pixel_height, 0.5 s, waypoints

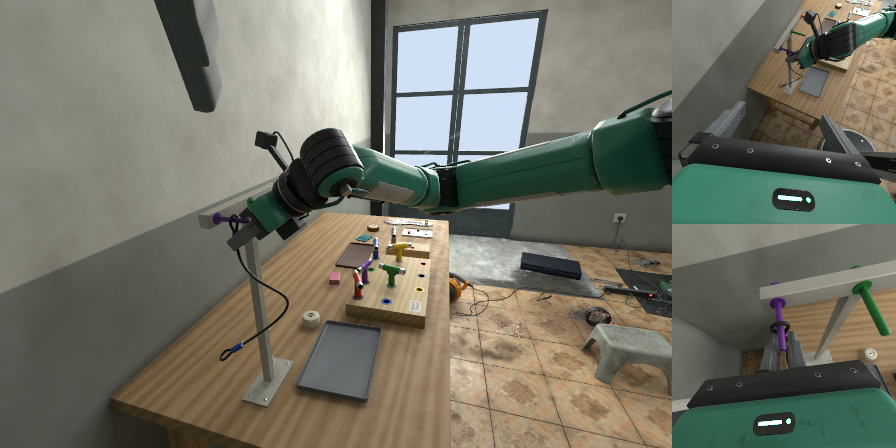R -165 198 486, -75 61 24, 31 1 95, 13. L -123 -27 167, -16 68 71, 98 19 3, 110. Camera 615, -1 34 94, 100 3 0

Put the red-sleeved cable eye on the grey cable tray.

R287243413487510501487 L071055642500500500500
